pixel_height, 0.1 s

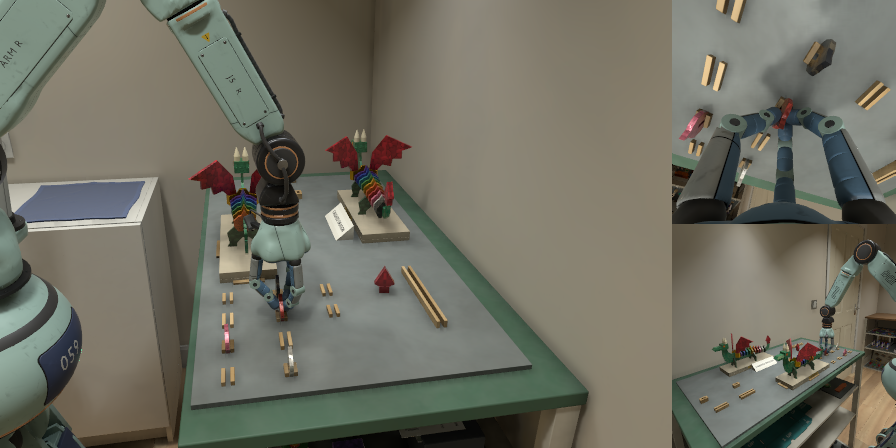R -86 471 778, 0 100 0, 98 0 19, 4, tips 0 -12 147, 7 6 145, -7 6 146. Base. Camera 514, 0 39 92, 100 -1 0

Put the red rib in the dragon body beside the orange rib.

R282299043500500500496t500512493i489491493m511491492 B500500500
